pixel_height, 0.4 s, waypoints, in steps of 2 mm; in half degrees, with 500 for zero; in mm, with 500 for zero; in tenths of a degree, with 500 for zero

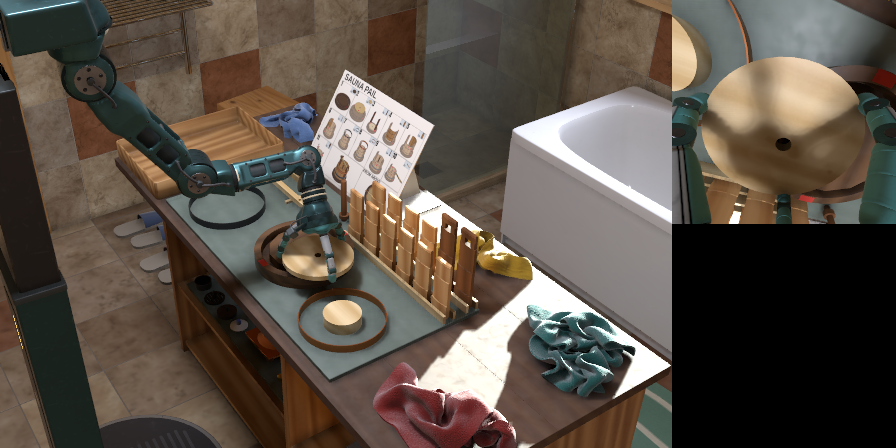R -58 1267 1712, 0 100 -2, -38 1 93, 148, tips 0 -92 146, 79 46 147, -80 46 147. Base. Camera 2184, -1 56 83, 100 1 0

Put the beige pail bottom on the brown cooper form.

R304240455501499500500t500517505i470483509m532482509 B500500500
